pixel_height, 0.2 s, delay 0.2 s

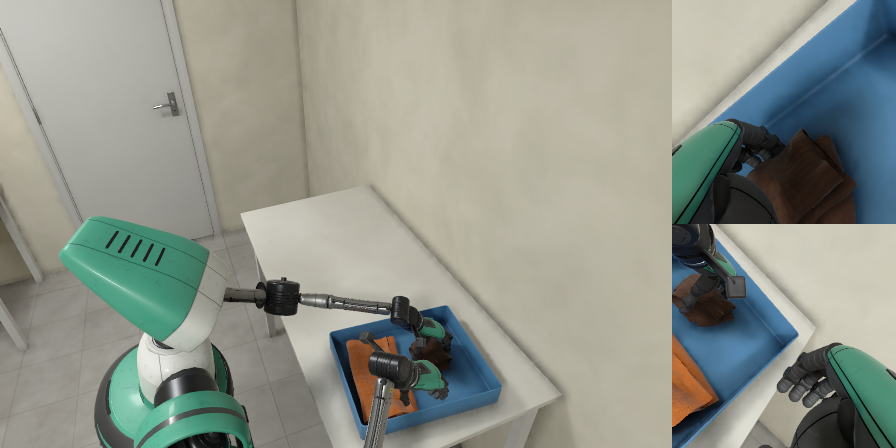R 164 923 628, 1 100 0, 84 -1 54, 51, tips 15 14 124, 21 80 125, 4 79 125, -12 80 122, -28 82 109. L 255 1093 885, 0 100 0, -96 0 -27, 90, tips 15 6 124, 21 -99 125, 4 -100 125, -12 -100 121, -28 -98 106. Base. Camera 1123, -2 57 82, 100 3 0

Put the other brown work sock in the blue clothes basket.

R417393200500500500501t500500500i500500500r500499501l500500500 L431347050500500500501t500500500i500499500m500500500r500500500l500498499 B500500500
